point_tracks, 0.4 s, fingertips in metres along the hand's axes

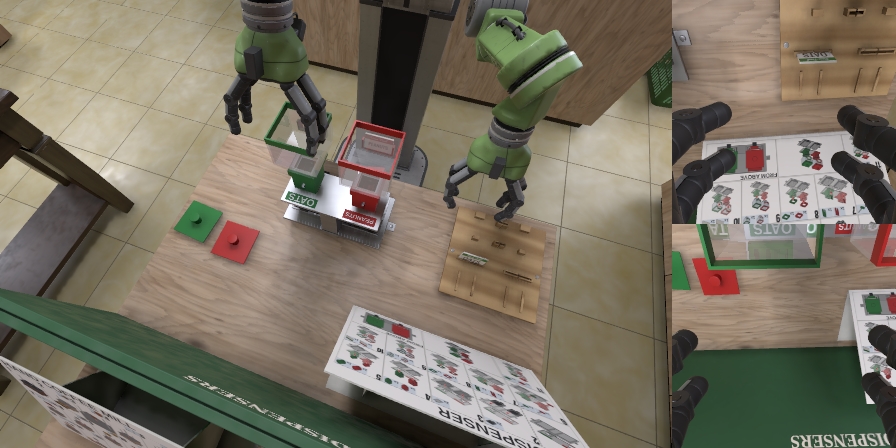R -92 -147 496, -6 65 75, 94 30 -18, 114, tips 19 -66 147, 18 65 147, -18 65 147, -18 -65 147. L 273 -42 608, 3 63 78, 92 29 -27, 70, tips 19 43 146, 18 -43 146, -18 -43 146, -18 43 146. Base. Camera 1575, -4 -40 -91
0: (270.0, 48.8, 0.406)
1: (239.4, 119.9, 0.508)
2: (316.4, 140.9, 0.484)
3 thumb: (0.019, -0.066, 0.147)
4 index: (0.018, 0.065, 0.147)
5 middle: (-0.018, 0.065, 0.147)
6 ring: (-0.018, -0.065, 0.147)
10: (498.9, 151.5, 0.515)
11: (500.6, 207.9, 0.596)
12: (452.1, 195.3, 0.620)
13 thumb: (0.019, 0.043, 0.146)
14 index: (0.018, -0.043, 0.146)
15 middle: (-0.018, -0.043, 0.146)
16 ring: (-0.018, 0.043, 0.146)
base: (0.000, 0.000, 0.000)

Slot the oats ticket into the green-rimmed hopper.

0: (270.1, 48.7, 0.406)
1: (239.5, 119.8, 0.508)
2: (316.5, 140.8, 0.484)
6 ring: (-0.018, -0.065, 0.146)
10: (510.0, 190.2, 0.587)
11: (506.8, 236.0, 0.670)
12: (463.8, 223.4, 0.690)
13 thumb: (0.019, 0.044, 0.146)
15 middle: (-0.018, -0.044, 0.147)
